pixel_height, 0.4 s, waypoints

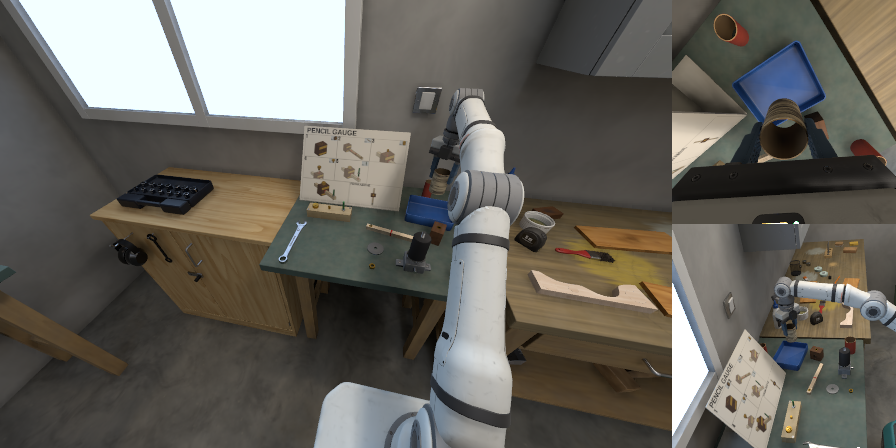R 356 375 678, 0 100 -1, 69 -1 -72, 52. Camera 558, 0 65 76, 100 0 0

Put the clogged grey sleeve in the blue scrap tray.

R435192114501500500499
